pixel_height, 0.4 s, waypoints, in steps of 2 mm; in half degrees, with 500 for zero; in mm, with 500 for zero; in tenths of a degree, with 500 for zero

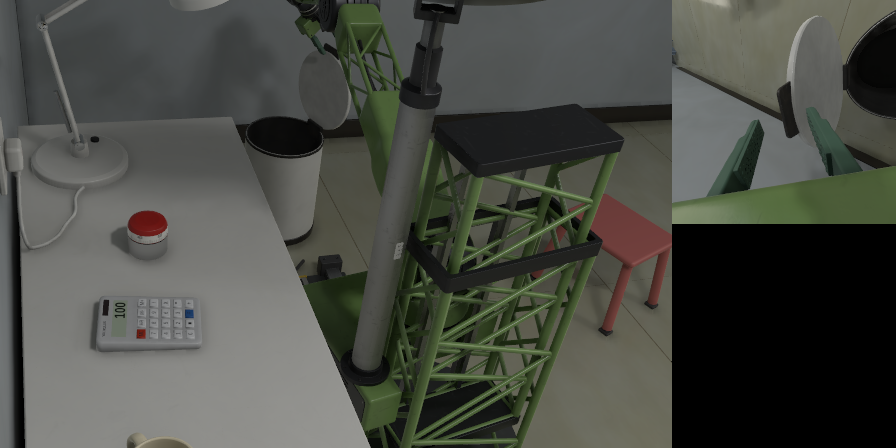R 108 1027 2352, 49 82 29, -61 56 -56, 56. Base. Camera 1650, 7 58 81, 99 -12 0

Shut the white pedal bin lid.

R331044310500500500500 B500500500
